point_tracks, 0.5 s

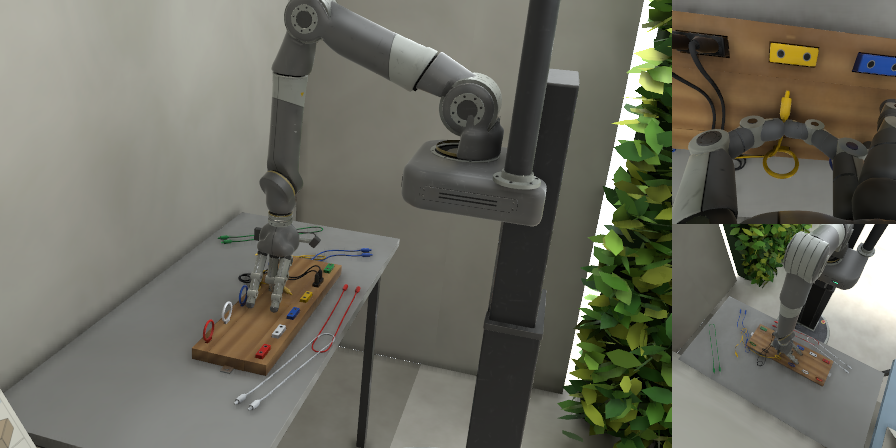R -147 159 1778, -6 93 37, -25 35 -90, 0, tips 0 -11 157, 30 117 163, 0 8 160, -30 117 164. Base. Camera 851, 6 -93 -37
0: (278.5, 242.3, 1.734)
1: (278.4, 283.9, 1.787)
2: (275.8, 287.3, 1.769)
3: (0.000, -0.011, 0.157)
4: (0.030, 0.117, 0.163)
5: (0.000, 0.008, 0.160)
6: (-0.030, 0.117, 0.164)
base: (0.000, 0.000, 0.000)

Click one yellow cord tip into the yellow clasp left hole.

0: (278.5, 238.1, 1.729)
1: (278.4, 279.9, 1.783)
2: (275.9, 283.2, 1.765)
3: (0.000, 0.013, 0.139)
4: (0.030, 0.103, 0.172)
5: (0.000, -0.028, 0.127)
6: (-0.030, 0.103, 0.173)
